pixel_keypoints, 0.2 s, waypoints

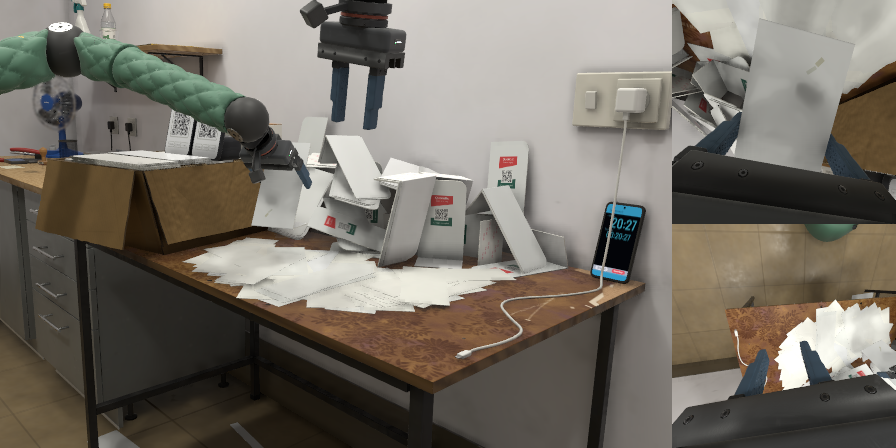R 25 -149 858, -9 93 36, -79 -29 54, 44. L -114 -96 1386, 29 52 80, -92 -8 39, 102. Camera 359, 2 -98 -20

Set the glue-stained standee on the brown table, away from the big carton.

R533207533540343544503326537 L428377482434426483476432472
